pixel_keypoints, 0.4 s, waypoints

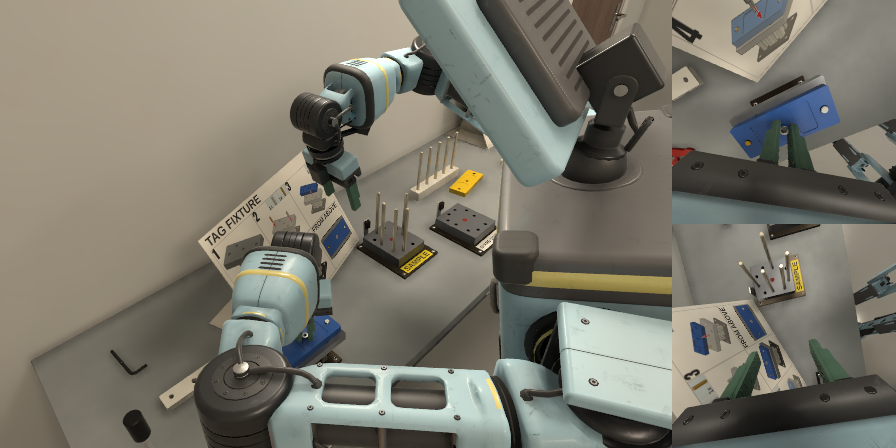R 13 -58 916, 23 64 73, 69 42 -58, 68. L -61 213 840, 3 80 60, 100 -7 4, 12. Base. Camera 787, -3 -79 -61

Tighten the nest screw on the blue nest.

R491394500491446500520470500 L464597500471666492465658508 B500500500
